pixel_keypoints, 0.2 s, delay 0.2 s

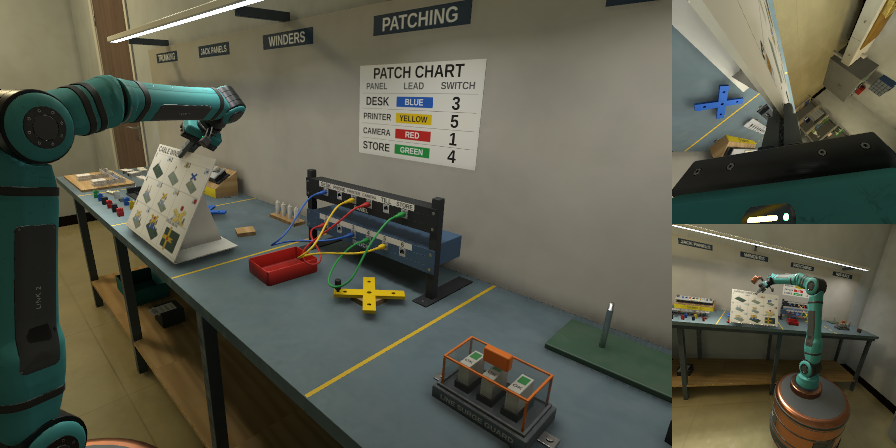R -468 -214 1269, -71 56 43, -65 -29 -70, 3. Base. Camera 1284, 0 -95 -31

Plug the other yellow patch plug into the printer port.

R371365505350404501346402507 B500500500
